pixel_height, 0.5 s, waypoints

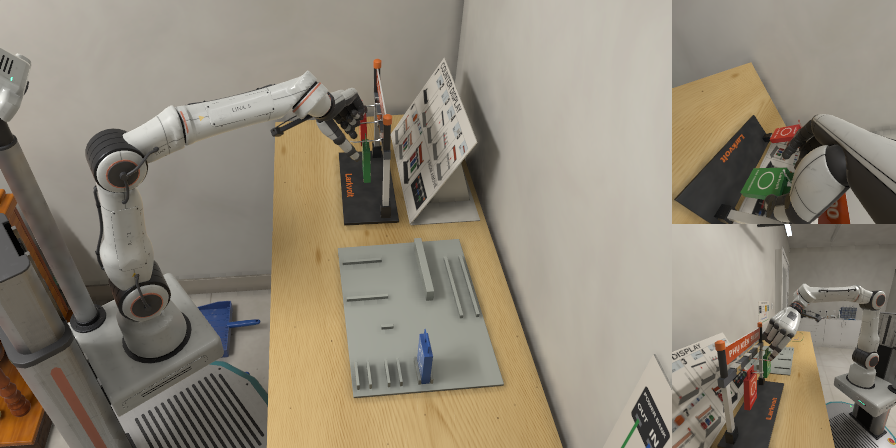R 13 949 1311, 50 87 3, -4 -1 100, 45, tips 21 21 177, 21 112 178, 9 62 106, -14 57 94, -31 55 84. Base. Camera 1168, -2 68 73, 100 3 0

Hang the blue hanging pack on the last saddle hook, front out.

R338154248499498503499t500500500i500500500m500500500r500500500l500500500 B500500500
